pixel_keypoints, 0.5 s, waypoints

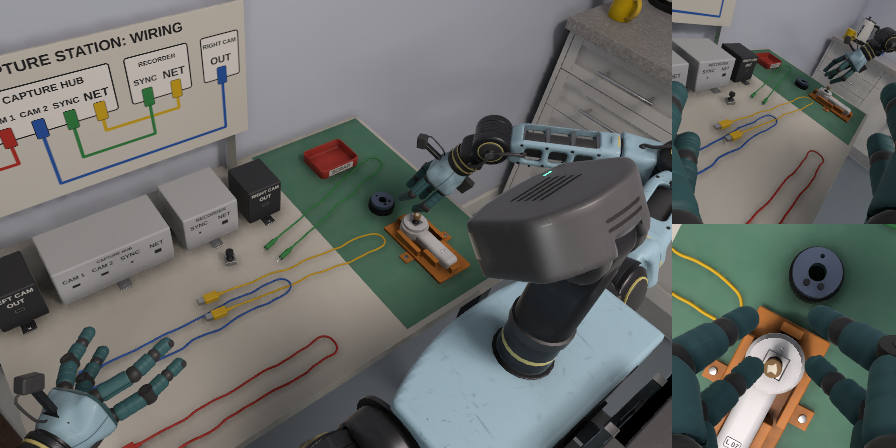R 163 -60 1165, -53 41 74, 42 -63 65, 28, tips 19 -22 131, 19 22 131, -19 22 131, -19 -22 131. L -262 162 712, 36 -61 71, 90 2 -44, 112, tips 19 66 131, 19 -66 131, -19 -66 131, -19 66 131. Base. Camera 897, 8 -68 -73

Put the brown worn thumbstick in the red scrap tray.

R621427498575473497581454494t499500500i500500500m500500500r500500500 L228811500334698501258679500 B500501500
